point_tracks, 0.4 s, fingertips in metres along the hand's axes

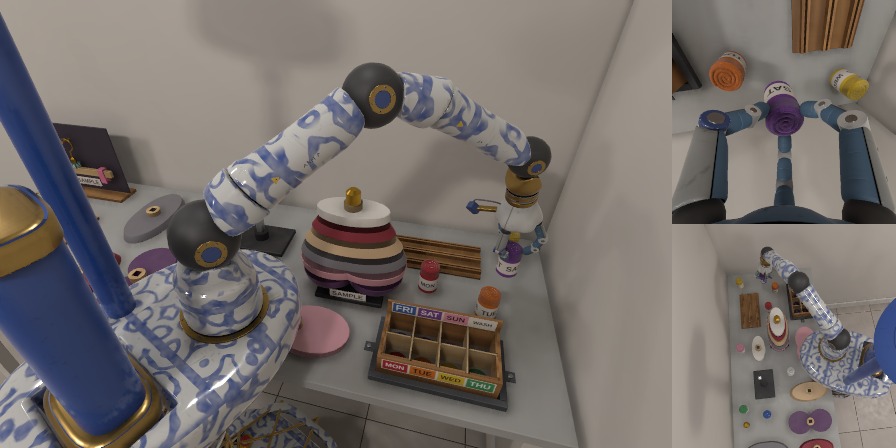R 398 55 892, 19 70 69, 75 -56 37, 41, tips 0 -27 146, 25 15 146, -25 15 146. Base. Camera 740, -2 -80 -60
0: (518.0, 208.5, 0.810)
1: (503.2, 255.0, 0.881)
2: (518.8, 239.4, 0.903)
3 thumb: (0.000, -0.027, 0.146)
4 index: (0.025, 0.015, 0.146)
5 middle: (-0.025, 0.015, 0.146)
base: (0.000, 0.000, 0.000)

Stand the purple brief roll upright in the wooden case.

0: (496.0, 212.7, 0.744)
1: (483.2, 260.4, 0.819)
2: (491.2, 245.3, 0.842)
3 thumb: (0.000, -0.012, 0.140)
4 index: (0.007, 0.004, 0.138)
5 middle: (-0.006, 0.004, 0.138)
